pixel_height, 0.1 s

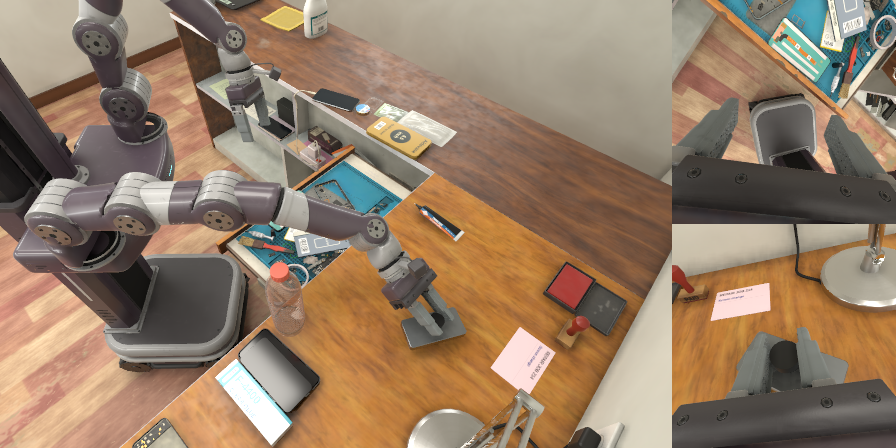R 206 725 320, 63 50 -59, -69 0 -73, 29. L -206 675 836, 16 94 -28, -28 -23 -93, 94. Camera 889, 1 79 61, 100 -1 0

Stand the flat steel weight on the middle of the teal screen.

R424301184499496500490 L255127214500500500500
